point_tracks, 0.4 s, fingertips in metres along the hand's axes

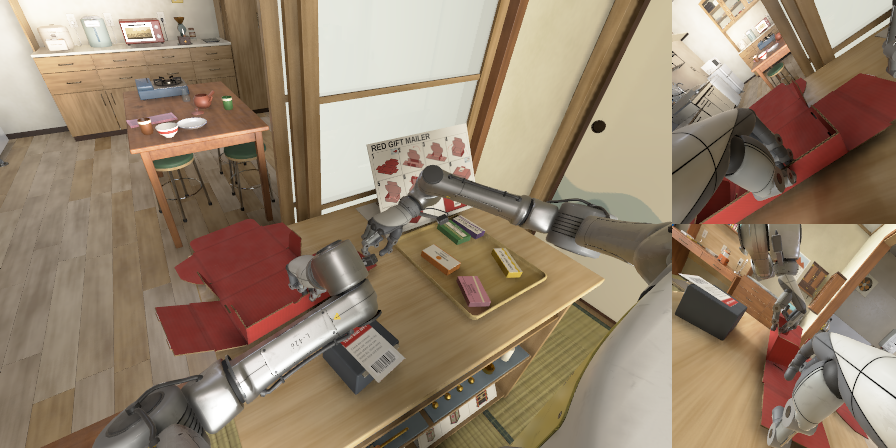R 104 85 881, -34 85 41, -80 -3 -60, 24, tips 15 23 122, 17 78 123, 7 47 80, -11 44 71. L -61 162 751, -6 76 65, 62 53 -57, 0, tips 17 -41 134, 26 -55 136, 8 -55 134, -11 -45 62. Base. Camera 667, 1 -80 -60
0: (391.0, 216.7, 0.832)
1: (378.8, 254.0, 0.894)
2: (367.1, 254.4, 0.868)
3 thumb: (0.015, 0.023, 0.122)
4 index: (0.017, 0.078, 0.123)
5 middle: (0.007, 0.047, 0.080)
6 ring: (-0.011, 0.044, 0.071)
10: (309.1, 256.9, 0.673)
11: (311.3, 295.5, 0.745)
12: (306.4, 289.8, 0.756)
13 thumb: (0.017, -0.041, 0.134)
14 index: (0.026, -0.055, 0.136)
15 middle: (0.008, -0.055, 0.134)
16 ring: (-0.011, -0.045, 0.062)
base: (0.000, 0.000, 0.000)

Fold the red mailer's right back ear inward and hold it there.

5 middle: (0.007, 0.047, 0.079)
10: (306.8, 259.7, 0.648)
11: (309.2, 299.3, 0.720)
12: (304.7, 292.9, 0.732)
13 thumb: (0.019, -0.067, 0.122)
14 index: (0.022, -0.041, 0.129)
15 middle: (0.006, -0.046, 0.128)
16 ring: (-0.011, -0.047, 0.060)
